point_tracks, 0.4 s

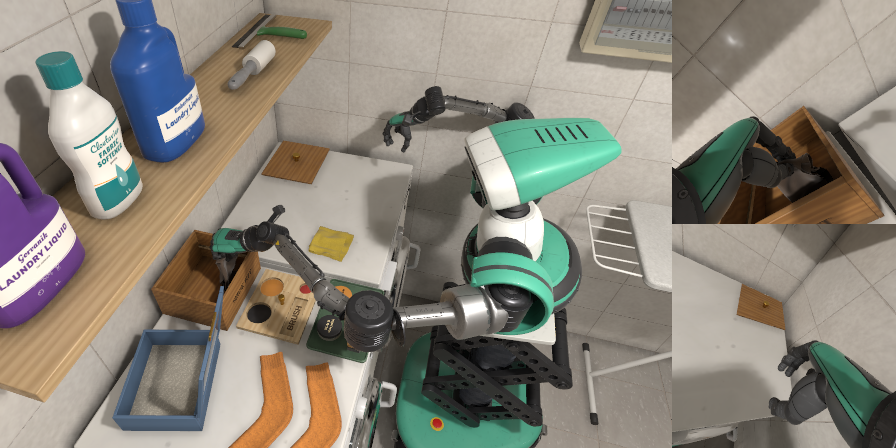R 199 -258 1475, 0 71 70, -72 -49 49, 41, tips 15 19 124, 24 75 125, 6 75 126, -10 40 66, -21 39 60. L -305 84 1234, -33 60 73, 90 43 5, 0, tips 13 -35 125, 24 -48 125, 6 -50 126, -10 -43 56, -22 -42 51. Base. Camera 1043, 0 -71 -70
0: (399.5, 111.5, 1.390)
1: (403.2, 147.8, 1.459)
2: (388.5, 140.3, 1.490)
3: (0.015, 0.019, 0.124)
4: (0.024, 0.075, 0.125)
5: (0.006, 0.075, 0.126)
6: (-0.010, 0.040, 0.066)
7: (-0.021, 0.039, 0.060)
10: (230.4, 228.0, 1.146)
11: (226.8, 255.4, 1.234)
12: (220.2, 252.3, 1.233)
13: (0.013, -0.035, 0.125)
14: (0.024, -0.048, 0.125)
15: (0.006, -0.050, 0.126)
16: (-0.010, -0.043, 0.056)
17: (-0.022, -0.042, 0.051)
base: (0.000, 0.000, 0.000)

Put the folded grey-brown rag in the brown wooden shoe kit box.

0: (399.5, 111.6, 1.391)
1: (403.2, 147.9, 1.460)
2: (388.4, 140.4, 1.490)
4: (0.024, 0.076, 0.125)
10: (216.0, 235.2, 1.185)
11: (213.3, 261.3, 1.273)
12: (206.9, 258.2, 1.272)
13: (0.016, -0.051, 0.119)
14: (0.021, -0.042, 0.123)
15: (0.005, -0.042, 0.122)
16: (-0.011, -0.043, 0.055)
17: (-0.021, -0.042, 0.051)
